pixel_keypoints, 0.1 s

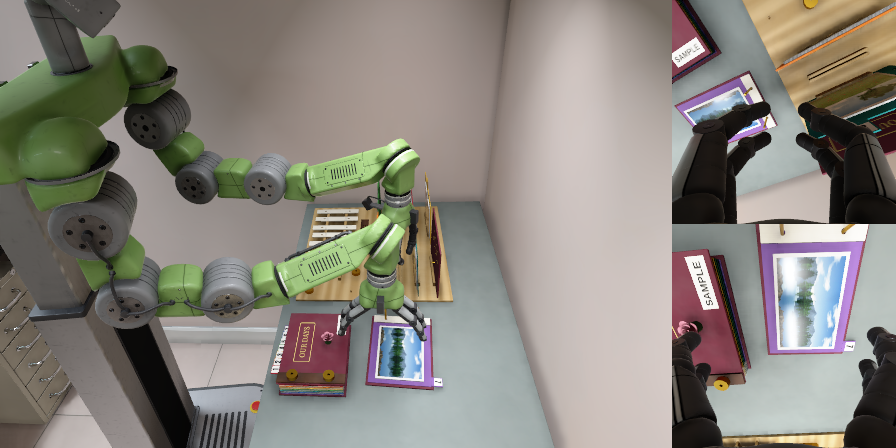R 102 234 1046, 6 82 57, 99 3 -15, 126, tips 18 -88 137, 18 88 138, -18 88 138, -18 -88 137. L 152 70 1156, 8 82 57, 54 -52 67, 27, tips 18 21 146, 18 -22 146, -18 -22 146, -18 22 146. Base. Camera 904, -7 -82 -57

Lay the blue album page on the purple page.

R553574535522631533586636533t500499500i500500499m500500499r500500500 L557454518564508515551521520t500500500i500500500m500500500r500500500
